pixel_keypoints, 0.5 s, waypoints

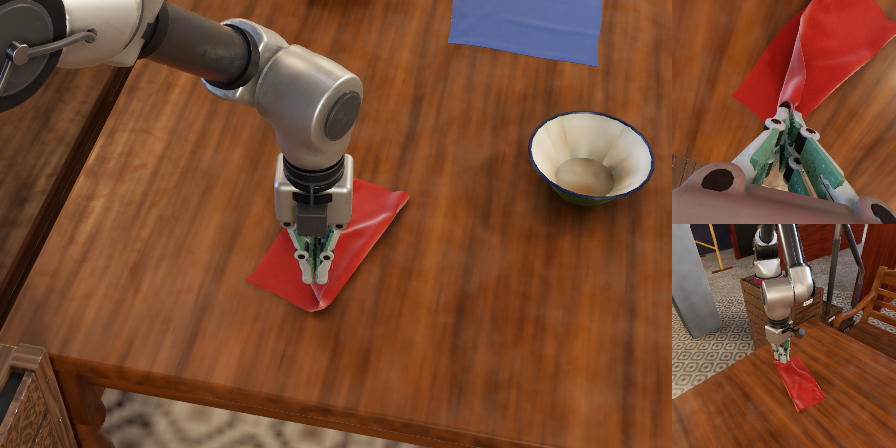R -23 39 1261, 0 66 75, 100 4 -3, 2. Camera 1789, 1 -66 -75

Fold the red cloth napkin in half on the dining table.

R412461521412560521424569517
